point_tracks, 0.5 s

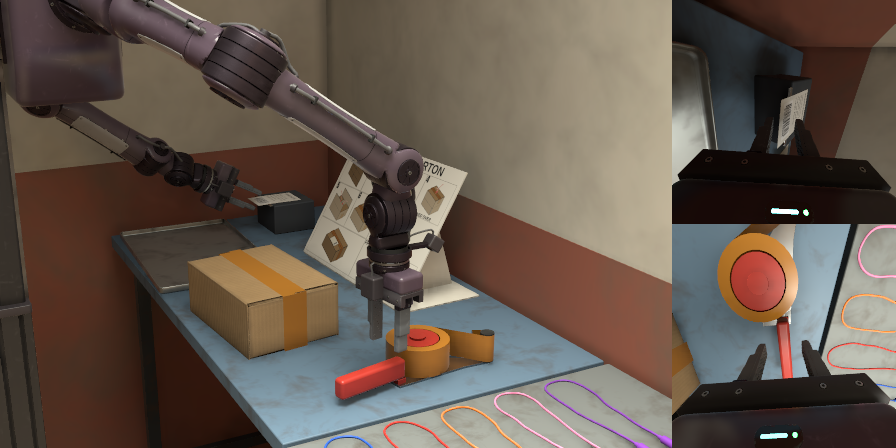R 83 181 1445, 0 96 29, 61 23 -76, 50. L -207 -62 2259, 80 32 51, 41 -91 -6, 30. Base. Camera 1511, -1 -96 -30
0: (388.1, 265.6, 1.410)
1: (373.2, 329.5, 1.472)
2: (401.6, 343.8, 1.418)
10: (210.2, 181.3, 2.198)
11: (256.0, 188.9, 2.257)
12: (247.9, 207.2, 2.260)
base: (0.000, 0.000, 0.000)

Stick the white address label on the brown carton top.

0: (381.0, 256.3, 1.424)
1: (368.8, 319.2, 1.487)
2: (389.7, 333.7, 1.435)
10: (209.9, 181.1, 2.198)
11: (255.2, 189.8, 2.258)
12: (248.0, 205.9, 2.261)
